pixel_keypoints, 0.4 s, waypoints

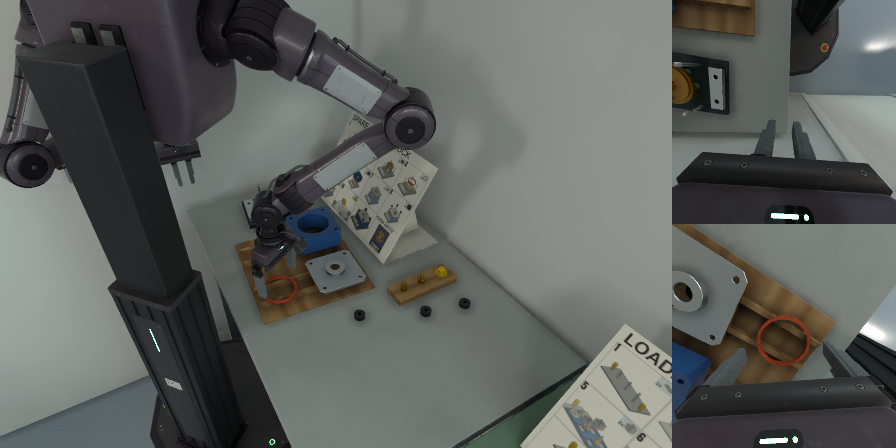R -145 133 1094, 2 79 61, -51 54 -68, 110. L -434 -127 1272, 2 79 61, -91 26 -31, 23. Base. Camera 1590, -2 -79 -61

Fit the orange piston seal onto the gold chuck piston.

R437539521 L340377500 B500500500
